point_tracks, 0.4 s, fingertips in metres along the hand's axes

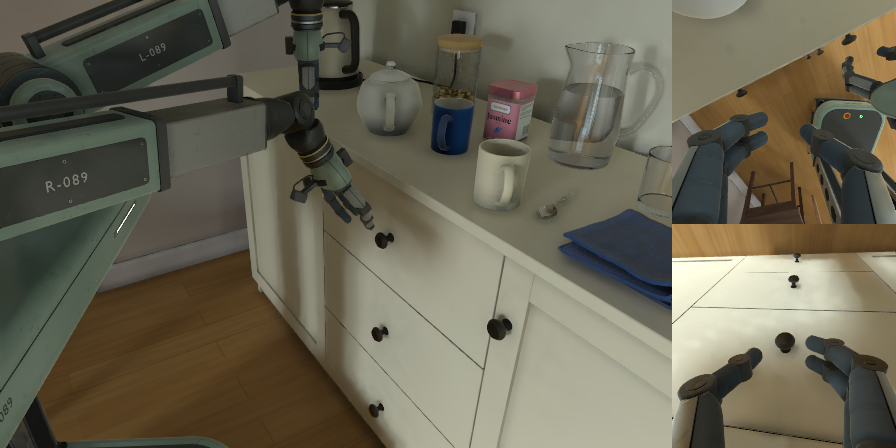R 42 -13 1002, 47 69 54, -50 -30 81, 45, tips 0 -32 146, 12 31 147, -12 31 147. L -53 -238 1065, 0 87 49, 4 49 -87, 33, tips 0 26 146, 12 -25 147, -12 -25 147. Camera 1225, 0 -87 -50
0: (327.0, 168.6, 0.937)
1: (366.9, 221.3, 0.976)
2: (348.5, 211.3, 1.029)
3 thumb: (0.000, -0.032, 0.146)
4 index: (0.012, 0.031, 0.147)
5 middle: (-0.012, 0.031, 0.147)
10: (306.6, 42.4, 1.005)
11: (308.5, 108.5, 1.042)
12: (308.5, 100.6, 1.088)
13 thumb: (0.000, 0.026, 0.146)
14 index: (0.012, -0.025, 0.147)
15 middle: (-0.012, -0.025, 0.147)

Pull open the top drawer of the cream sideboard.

0: (333.5, 173.1, 0.950)
1: (372.8, 224.9, 0.988)
2: (354.1, 214.7, 1.042)
10: (306.7, 42.5, 1.005)
11: (308.5, 108.6, 1.041)
12: (308.5, 100.5, 1.088)
